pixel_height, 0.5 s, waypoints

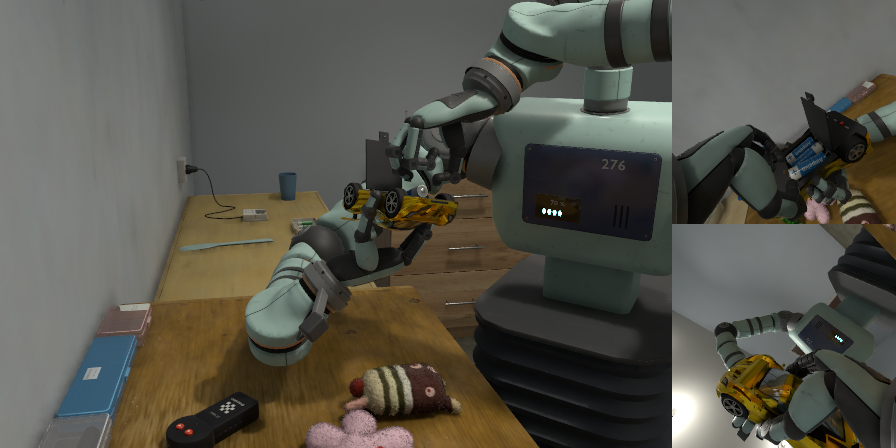R 75 158 635, 28 -95 -10, 89 22 40, 55, tips 11 4 104, 16 72 105, 1 72 105. L 94 136 634, -19 98 -7, 89 20 40, 16, tips 14 -18 91, 15 -57 91, 6 -37 62. Camera 397, 0 27 96, 100 0 0

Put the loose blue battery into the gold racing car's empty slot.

R403203239500500500485t506552484i501464490m501478494 L426181267500502499497t500496500i500500500m500500500
